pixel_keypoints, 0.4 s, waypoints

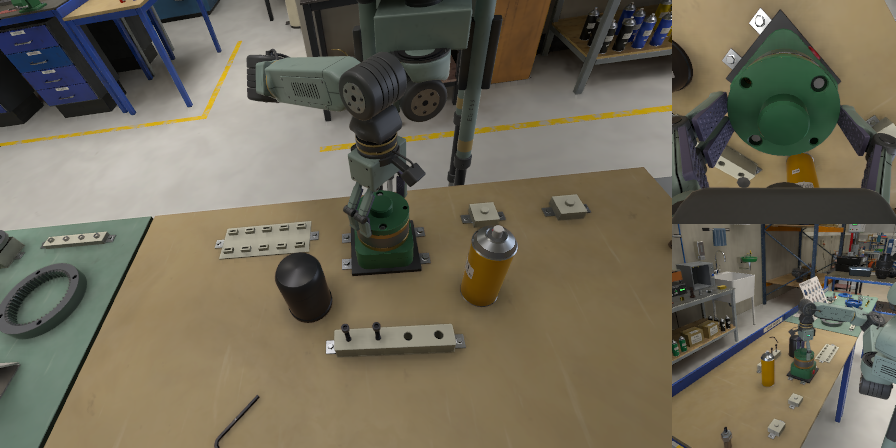R 86 -26 642, 15 65 75, 72 -59 37, 103. Base. Camera 600, -15 -65 -75

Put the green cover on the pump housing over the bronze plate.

R541403500519511494568447505 B500500500
